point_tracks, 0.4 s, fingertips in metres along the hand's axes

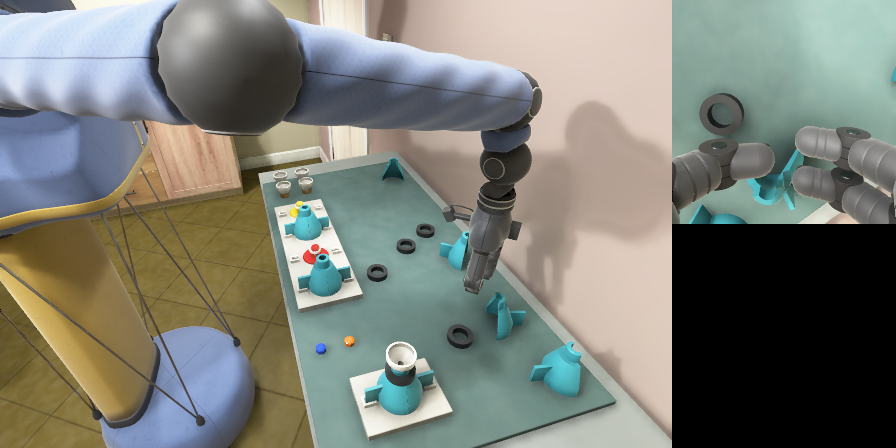R 284 111 776, 4 81 59, 50 -53 69, 13, tips 0 -18 158, 15 17 160, -15 17 160. Base. Camera 668, -6 -82 -58
0: (487.4, 230.9, 0.705)
1: (474.1, 283.6, 0.764)
2: (478.1, 273.4, 0.787)
3 thumb: (0.000, -0.018, 0.158)
4 index: (0.015, 0.017, 0.160)
5 middle: (-0.015, 0.017, 0.160)
base: (0.000, 0.000, 0.000)

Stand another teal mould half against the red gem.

0: (541.0, 241.0, 0.678)
1: (524.3, 295.1, 0.737)
2: (528.1, 284.5, 0.758)
